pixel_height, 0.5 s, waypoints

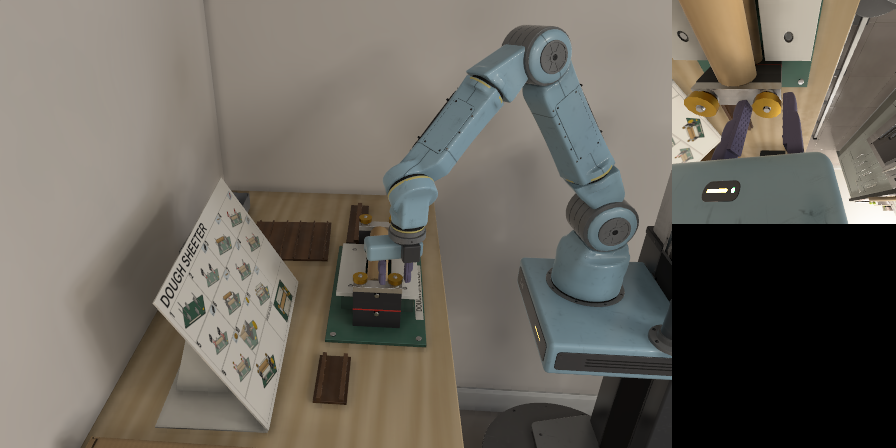R 127 657 933, 0 100 1, 99 0 14, 38. Base. Camera 783, 0 50 87, 100 1 0

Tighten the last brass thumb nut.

R397271125501382498481
